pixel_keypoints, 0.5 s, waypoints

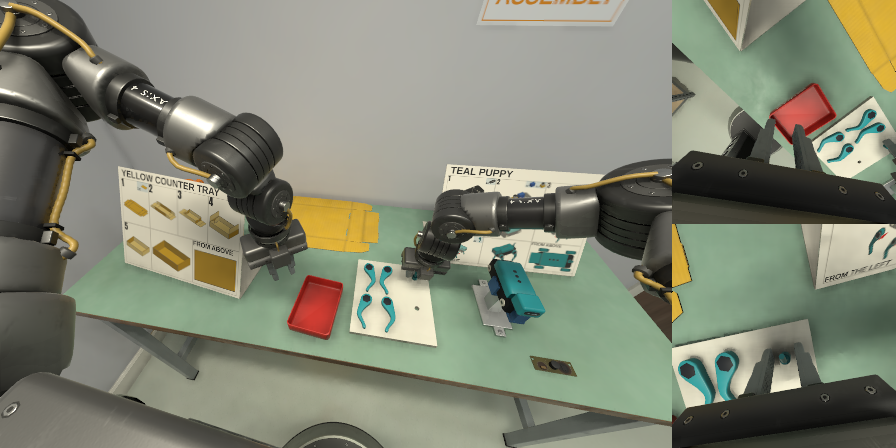R 233 146 691, 4 53 85, 99 11 -11, 29. L -115 102 512, -1 69 73, 90 -31 30, 25. Base. Camera 606, 0 -73 -68

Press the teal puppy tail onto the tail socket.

R590548499573572498583574501 L436515500456563500436574500 B501500500
